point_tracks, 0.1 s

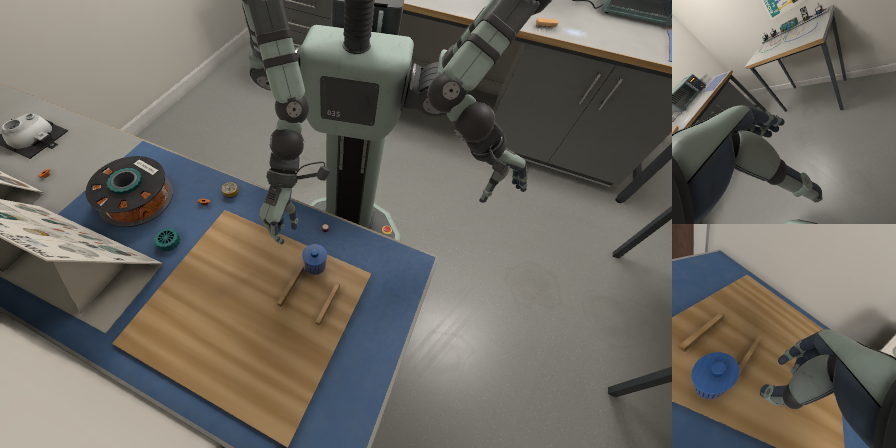R -110 20 822, 20 67 72, -56 68 -47, 21, tips 12 16 104, 13 62 105, 5 36 62, -8 34 56. L 360 -68 780, 8 78 63, -93 28 -22, 81, tips 13 10 103, 18 -89 104, 3 -89 105, -11 -90 102. Base. Camera 1631, 2 -57 -82
0: (268.8, 193.6, 0.736)
1: (291.9, 225.8, 0.832)
2: (280.7, 238.2, 0.813)
3: (0.012, 0.016, 0.104)
4: (0.013, 0.062, 0.105)
5: (0.005, 0.036, 0.062)
6: (-0.008, 0.034, 0.056)
10: (514.9, 140.1, 0.705)
11: (482.5, 197.5, 0.769)
12: (521.3, 185.3, 0.791)
13: (0.013, 0.010, 0.103)
14: (0.018, -0.089, 0.104)
15: (0.003, -0.089, 0.105)
16: (-0.011, -0.090, 0.102)
base: (0.000, 0.000, 0.000)

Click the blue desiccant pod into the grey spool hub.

0: (289.4, 201.4, 0.725)
1: (311.2, 232.7, 0.821)
2: (301.8, 246.0, 0.800)
5: (0.005, 0.036, 0.063)
6: (-0.009, 0.034, 0.056)
10: (514.7, 140.1, 0.705)
11: (482.4, 197.4, 0.769)
12: (521.2, 185.3, 0.791)
